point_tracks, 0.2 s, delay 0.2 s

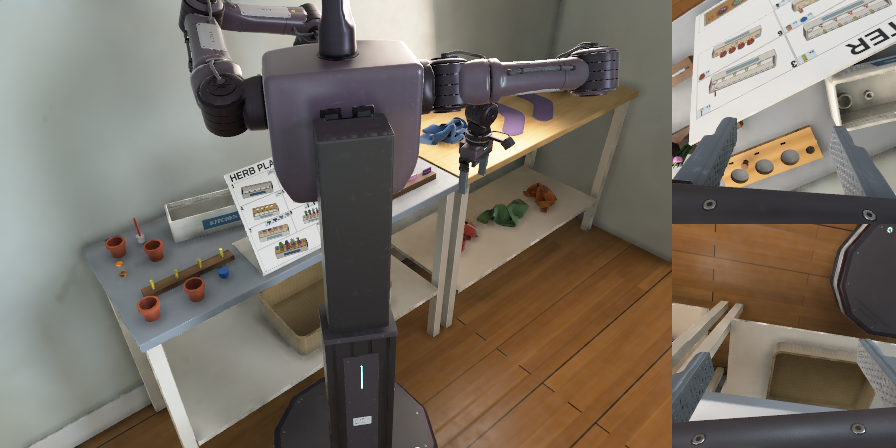R 386 -124 1472, 4 81 59, -62 49 -62, 110. L -66 -309 1525, 4 80 59, -100 7 -4, 70. Base. Camera 985, -4 -80 -59
0: (476.6, 140.7, 1.401)
1: (481.7, 169.2, 1.512)
2: (460.8, 189.2, 1.431)
10: (309.8, 77.8, 1.454)
11: (297.1, 118.6, 1.523)
12: (327.8, 116.5, 1.527)
base: (0.000, 0.000, 0.000)

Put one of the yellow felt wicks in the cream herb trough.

0: (476.4, 140.7, 1.400)
1: (481.6, 169.2, 1.512)
2: (460.6, 189.1, 1.431)
10: (276.5, 96.9, 1.412)
11: (273.9, 136.5, 1.487)
12: (288.1, 137.2, 1.480)
